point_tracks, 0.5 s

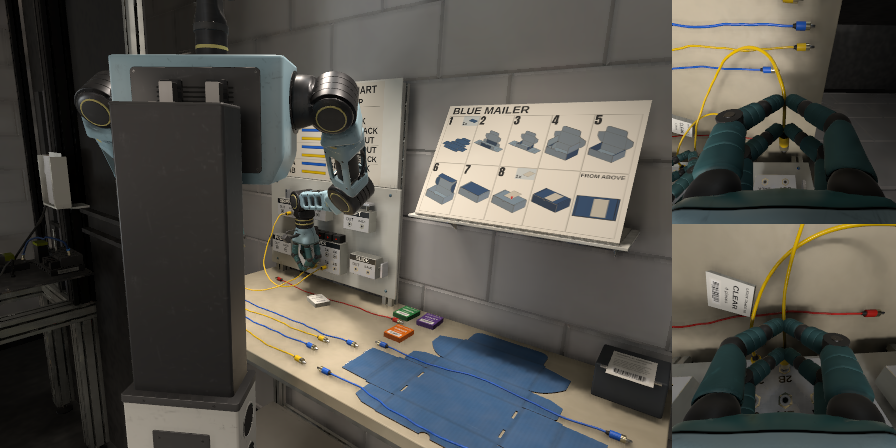R -96 136 1374, 3 96 28, -72 -17 68, 0, tips 19 -6 131, 19 6 130, -19 5 130, -19 -5 130. L -349 73 1374, -3 98 21, -76 -15 63, 1, tips 19 9 131, 19 -8 130, -19 -8 130, -19 8 130. Base. Camera 520, 2 -98 -21
0: (304.1, 229.5, 1.341)
1: (308.0, 265.0, 1.367)
2: (304.0, 263.5, 1.380)
3: (0.019, -0.006, 0.131)
4: (0.019, 0.006, 0.130)
5: (-0.019, 0.005, 0.130)
6: (-0.019, -0.005, 0.130)
10: (228.4, 209.3, 1.349)
11: (227.5, 244.5, 1.380)
12: (231.2, 245.7, 1.368)
13: (0.019, 0.009, 0.131)
14: (0.019, -0.008, 0.130)
15: (-0.019, -0.008, 0.130)
16: (-0.019, 0.008, 0.130)
base: (0.000, 0.000, 0.000)

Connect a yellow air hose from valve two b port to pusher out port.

0: (306.2, 229.3, 1.347)
1: (310.2, 264.5, 1.374)
2: (306.1, 263.1, 1.387)
3: (0.019, 0.002, 0.127)
4: (0.019, -0.008, 0.124)
5: (-0.019, -0.007, 0.124)
6: (-0.019, 0.008, 0.124)
10: (228.5, 209.4, 1.350)
11: (227.6, 244.5, 1.381)
12: (231.2, 245.7, 1.368)
13: (0.019, 0.002, 0.128)
14: (0.019, 0.001, 0.126)
15: (-0.019, 0.001, 0.127)
16: (-0.019, 0.000, 0.127)
